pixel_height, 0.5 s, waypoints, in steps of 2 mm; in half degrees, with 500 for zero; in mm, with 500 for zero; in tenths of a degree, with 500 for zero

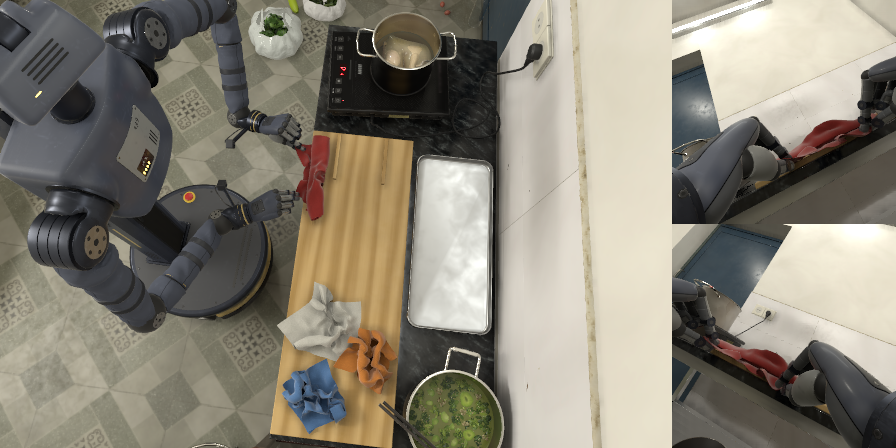R -103 1244 486, 79 51 34, 53 -85 4, 0, tips 7 46 123, 18 47 124, 7 45 62, -10 43 56, -22 42 51. L -90 1235 632, 79 42 -45, -42 90 11, 0, tips 15 -40 126, 17 -51 125, 6 -45 63, -10 -42 56, -22 -42 51. Base. Camera 2007, 1 95 31, 100 -1 0

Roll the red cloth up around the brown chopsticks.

Rt510510497i501489495m500500501r500500500l501500500 L300147386t501484495i502514495m500500500r500499499l500500500 B500500500
